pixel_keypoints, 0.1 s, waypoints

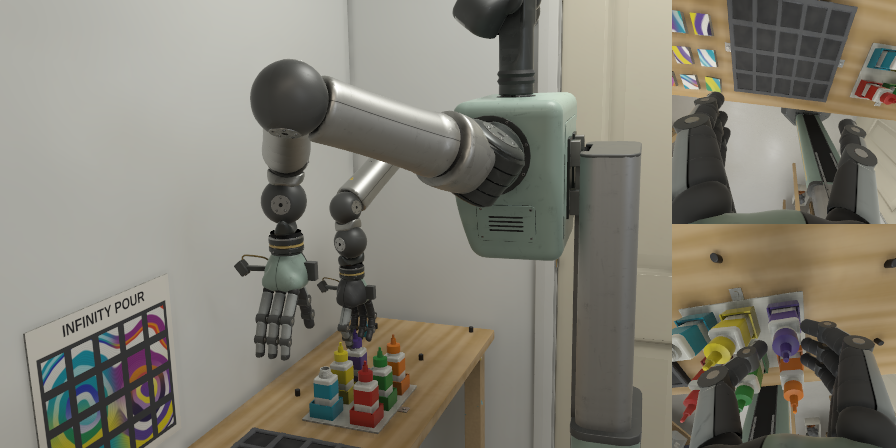R 45 268 1799, 5 98 20, 47 -20 86, 39, tips 0 -29 144, 23 27 146, 0 28 147, -23 27 146. L -77 190 1310, 4 98 20, 37 -20 91, 126, tips 0 76 145, 23 -74 147, 0 -74 147, -23 -74 147. Base. Camera 1575, -4 -98 -20

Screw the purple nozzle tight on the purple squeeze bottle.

R516596500511675499524661502t500501500i500500500m500499501r500500500 L451563500472643500436685500 B500500500
